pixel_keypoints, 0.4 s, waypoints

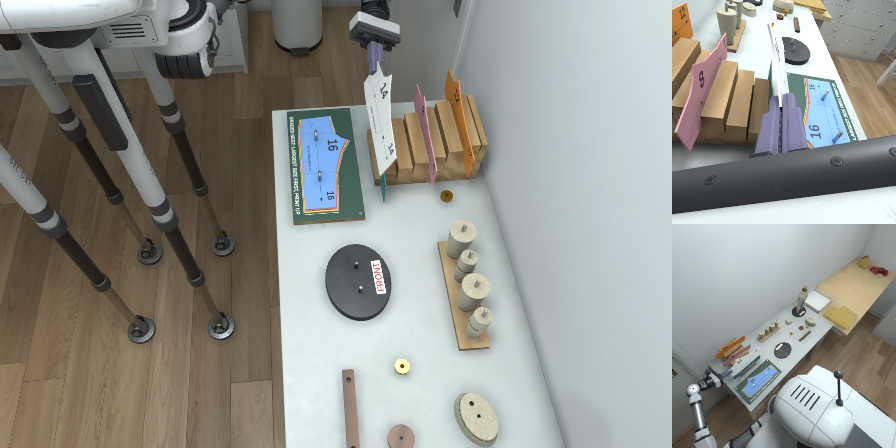R 88 -350 1200, -1 96 -27, -89 -13 -43, 1. Base. Camera 1010, 1 -52 -85

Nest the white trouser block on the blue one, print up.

R515223522510291519507285517
